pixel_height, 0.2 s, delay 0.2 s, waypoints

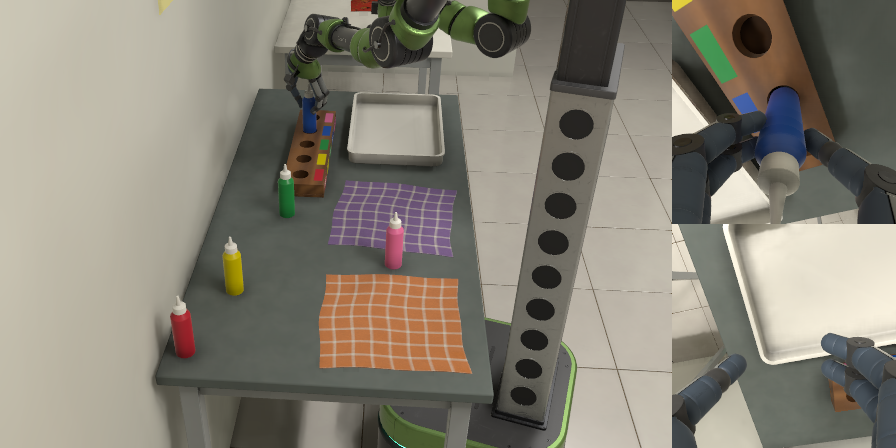R 140 834 2024, 0 100 0, -18 0 -98, 60, tips 0 -39 145, 12 38 146, -12 38 146. L -70 911 1852, 8 99 10, -83 1 56, 27, tips 0 22 145, 12 -22 147, -12 -22 146. Base. Camera 1022, 0 57 82, 100 0 0

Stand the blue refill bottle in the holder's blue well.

R386050189500501500501t500500500i500500501m500500501 L308112086500500501486t500487496i500513496m500512497 B500500500
